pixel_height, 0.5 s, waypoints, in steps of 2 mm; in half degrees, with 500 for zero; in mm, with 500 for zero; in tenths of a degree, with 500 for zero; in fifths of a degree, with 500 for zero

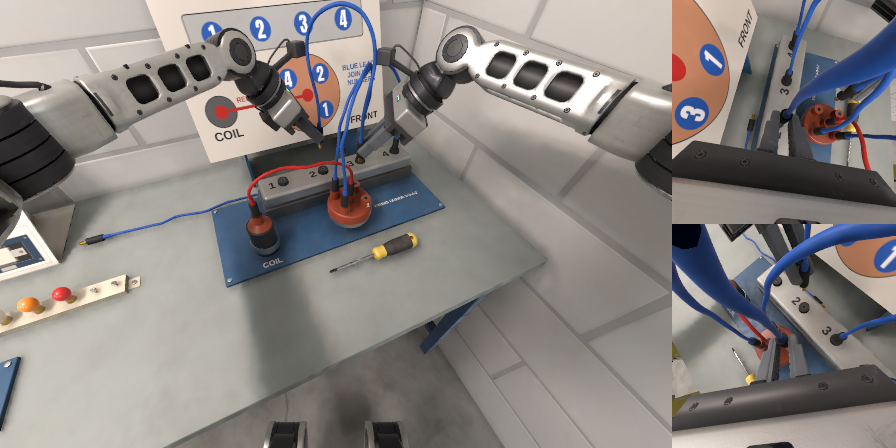R 58 309 452, -62 79 6, 10 1 99, 13. L -43 313 506, 57 79 25, 40 0 -92, 13. Base. Head 0 50. Camera 1295, 0 77 64, 100 0 0

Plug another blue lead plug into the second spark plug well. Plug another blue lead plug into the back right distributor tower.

R360165470500500500487 L318151468500500500487 B500500500 E500499
